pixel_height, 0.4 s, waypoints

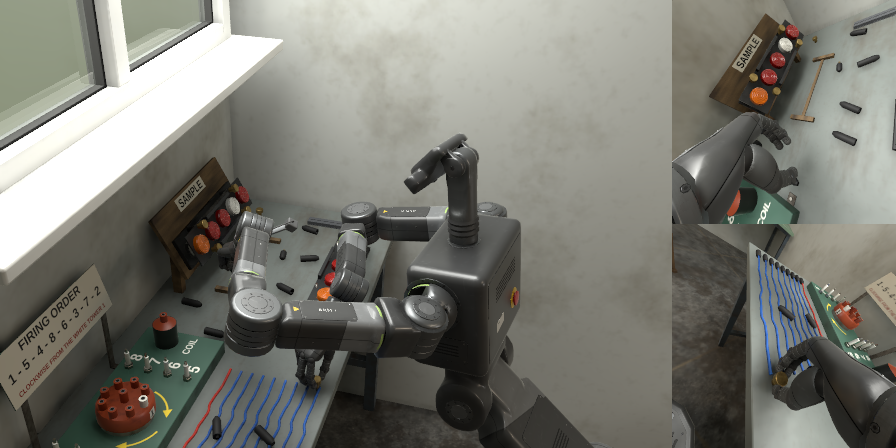R -21 1108 1190, -3 100 -3, -71 -5 -70, 16, tips 15 31 125, 24 62 126, 7 62 125, -10 40 61, -21 40 55. L -202 980 1397, 0 100 0, 53 0 -85, 35, tips 14 -22 124, 24 -72 126, 6 -72 125, -10 -40 66, -22 -39 59. Base. Camera 1132, 1 51 86, 100 -2 0

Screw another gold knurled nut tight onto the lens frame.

R315375033500501500485t501515496i499492498m500493497r500501496l500500497 L243277152500500500501t500500500m499500501r500500500l500500499 B500500500
